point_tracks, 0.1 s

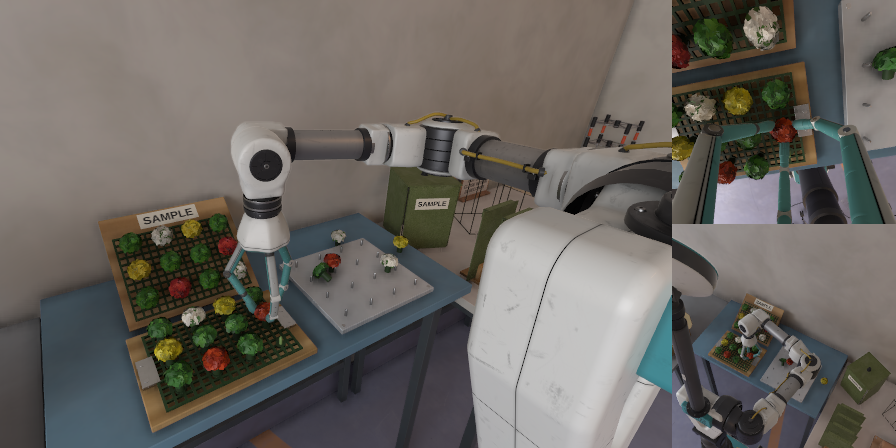R -128 158 697, -6 88 47, 99 9 -5, 28, tips 0 -21 197, 19 10 198, -15 10 198. Base. Camera 1345, 6 -88 -47
0: (263.4, 253.9, 0.640)
1: (252.5, 307.4, 0.698)
2: (278.2, 310.2, 0.695)
3: (0.000, -0.021, 0.197)
4: (0.019, 0.010, 0.198)
5: (-0.015, 0.010, 0.198)
base: (0.000, 0.000, 0.000)

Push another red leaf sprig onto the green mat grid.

0: (264.1, 260.4, 0.647)
1: (257.2, 313.5, 0.704)
2: (275.2, 315.3, 0.702)
3: (0.000, 0.008, 0.187)
4: (-0.021, -0.012, 0.179)
5: (0.022, -0.012, 0.179)
